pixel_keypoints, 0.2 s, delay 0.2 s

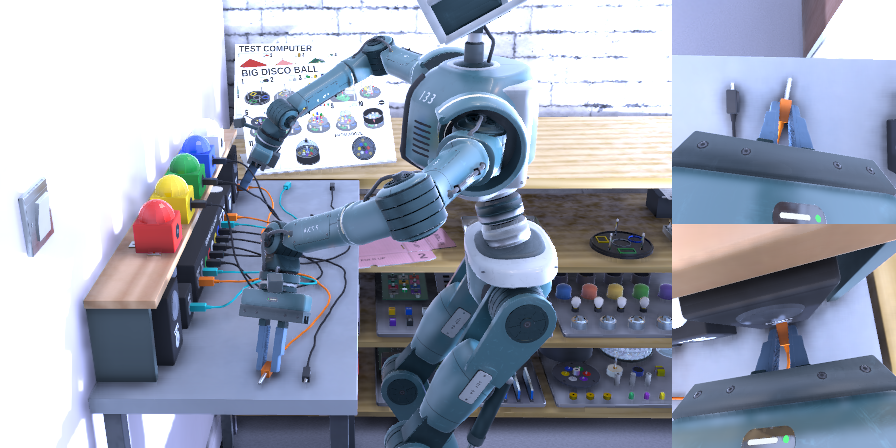R -231 -101 2158, -48 80 36, 3 -40 92, 14. L -112 233 1421, -12 99 -12, -97 -9 24, 14. Base. Camera 780, -1 -92 -39

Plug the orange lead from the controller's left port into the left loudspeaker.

R431381500407443498409434502 L440602501426707499437710502 B500500500
